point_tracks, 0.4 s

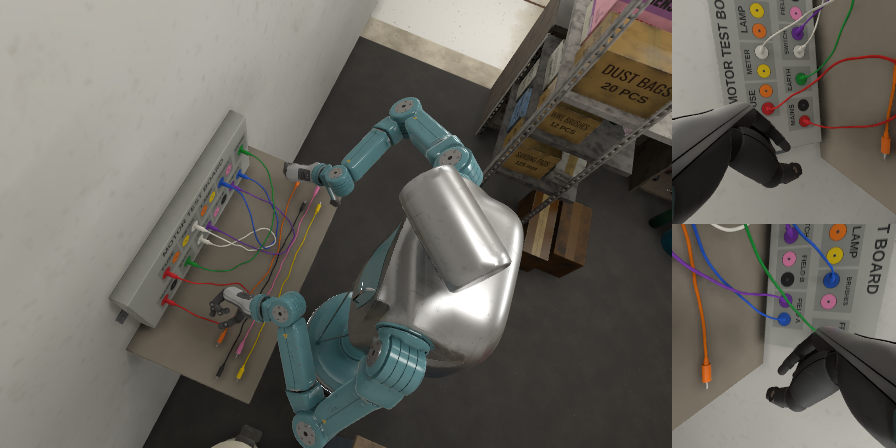R -127 -182 1408, -18 -39 90, -98 1 -19, 12, tips 15 28 124, 15 66 125, 6 43 74. L -300 240 1128, -67 65 37, 62 76 -20, 11, tips 15 -28 124, 15 -65 125, 7 -43 74. Base. Camera 1346, 14 -40 -91
0: (298.9, 176.8, 1.299)
1: (300.0, 165.7, 1.410)
2: (290.0, 165.6, 1.405)
3: (0.015, 0.028, 0.124)
4: (0.015, 0.066, 0.125)
5: (0.006, 0.043, 0.074)
10: (245.0, 289.6, 1.084)
11: (220.6, 322.3, 1.125)
12: (213.6, 312.5, 1.131)
13: (0.015, -0.028, 0.124)
14: (0.015, -0.065, 0.125)
15: (0.007, -0.043, 0.074)
base: (0.000, 0.000, 0.000)

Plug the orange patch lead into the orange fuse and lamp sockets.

0: (291.1, 182.4, 1.341)
1: (300.7, 174.3, 1.454)
2: (291.3, 171.7, 1.453)
10: (237.5, 295.6, 1.162)
11: (223.4, 331.2, 1.203)
12: (214.3, 324.5, 1.206)
15: (0.006, -0.043, 0.074)
